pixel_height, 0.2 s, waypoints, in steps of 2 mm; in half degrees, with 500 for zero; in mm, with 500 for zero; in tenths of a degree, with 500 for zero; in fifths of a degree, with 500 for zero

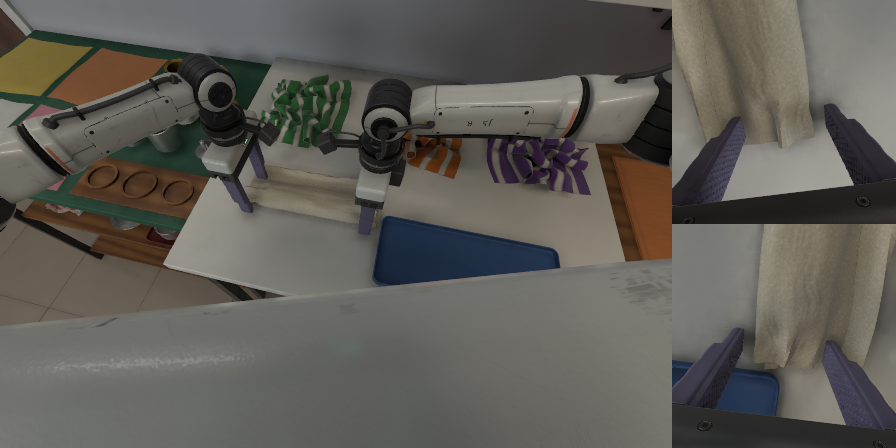R 69 520 307, 0 100 0, 24 0 97, 80. L -180 520 360, 0 100 -1, -23 -1 -97, 80. Base. Head -6 62. Camera 1327, 0 88 47, 100 0 0

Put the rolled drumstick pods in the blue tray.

R367211401501499500500 L254190402501501500500 B500500500 E500500
